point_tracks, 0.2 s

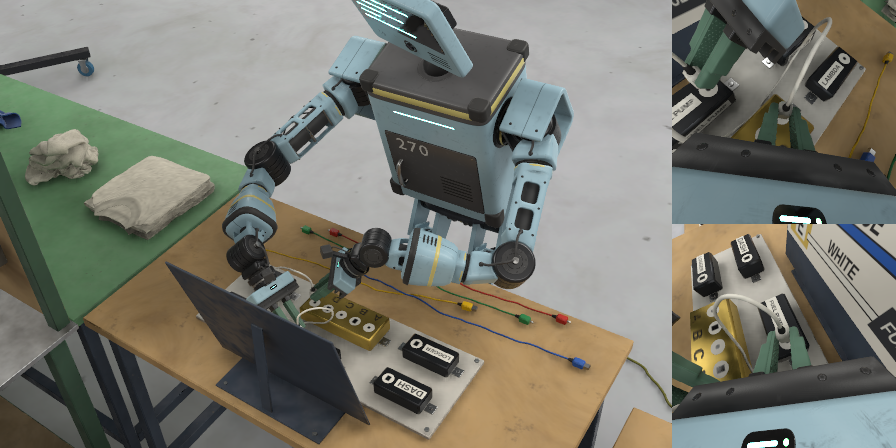R -93 241 1839, 57 82 -7, -74 47 -49, 17. L -46 166 1918, -66 54 53, 9 -64 76, 17. Base. Camera 1419, -8 -77 -63
0: (266.2, 283.9, 1.847)
1: (301.1, 322.4, 1.848)
2: (289.0, 330.8, 1.830)
10: (348.8, 266.3, 1.855)
11: (316.7, 286.1, 1.932)
12: (315.0, 296.8, 1.904)
base: (0.000, 0.000, 0.000)

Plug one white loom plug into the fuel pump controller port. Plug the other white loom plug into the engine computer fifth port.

0: (266.4, 285.3, 1.850)
1: (298.5, 325.6, 1.847)
2: (292.0, 330.1, 1.837)
10: (349.3, 267.5, 1.858)
11: (316.8, 289.6, 1.930)
12: (315.9, 295.5, 1.914)
